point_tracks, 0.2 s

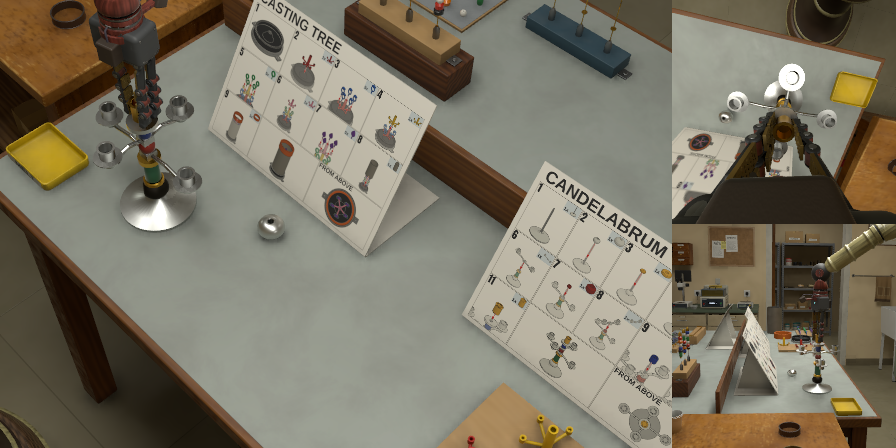R -316 -189 1596, -1 62 79, -86 -42 31, 26. Camera 1382, 1 -62 -78
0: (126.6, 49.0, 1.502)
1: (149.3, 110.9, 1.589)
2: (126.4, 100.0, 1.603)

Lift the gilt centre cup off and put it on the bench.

0: (126.0, 48.8, 1.501)
1: (147.5, 107.1, 1.594)
2: (127.9, 103.4, 1.598)
